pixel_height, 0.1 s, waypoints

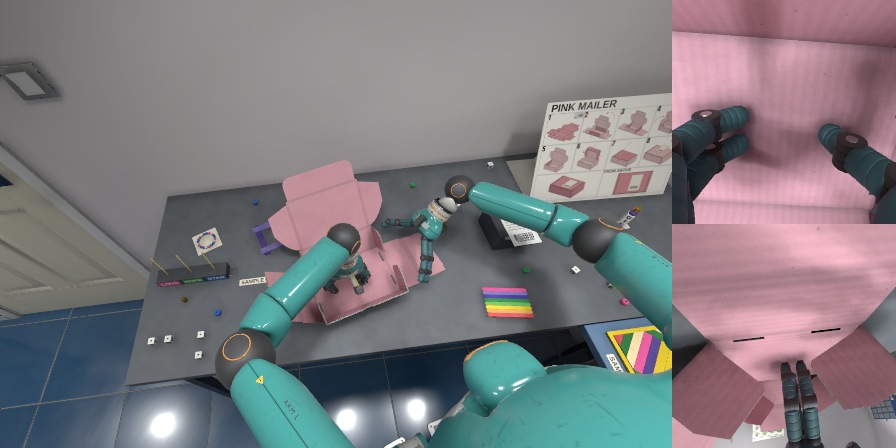R 137 806 444, -59 73 -35, 41 -10 -90, 126, tips 0 -102 126, 12 101 129, -12 102 129. L -12 828 363, 1 100 0, -92 1 -38, 50, tips 0 34 145, 12 -33 147, -12 -34 146. Base. Camera 848, -4 83 56, 100 5 0

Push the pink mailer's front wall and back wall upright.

R388259027495495506499t500499499i500501499m500500499 L345286007499500501503t500500499i500498501m500493502 B500500500
